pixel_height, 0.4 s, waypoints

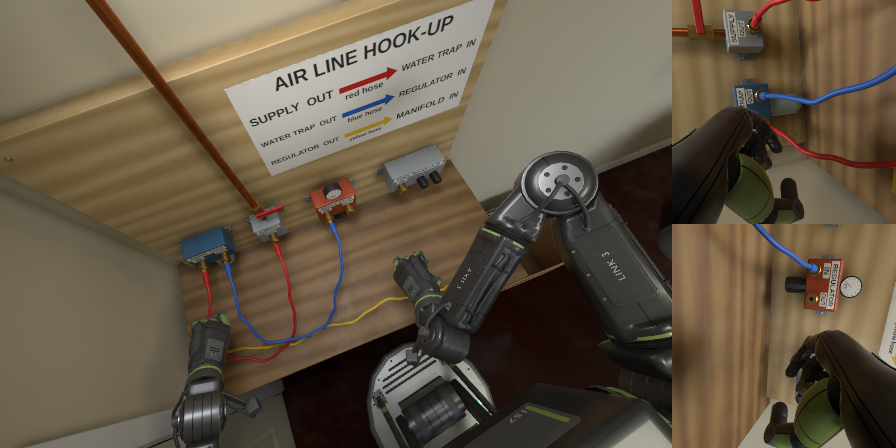R 129 700 190, 48 68 55, -78 5 63, 17, tips 17 24 106, 17 70 108, 6 43 74, -10 40 66, -21 39 59. L -376 702 42, -70 69 18, -28 -3 -96, 18, tips 17 -24 107, 17 -70 108, 6 -44 74, -10 -40 66, -22 -39 60. Base. Camera 854, -10 91 40, 99 11 0

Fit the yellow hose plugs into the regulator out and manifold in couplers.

R451278104502557505500i500500500m500500500r500500500l500500500 L205353103503450493500t500501499i500500500m500500500r500500500l500500500 B500500500
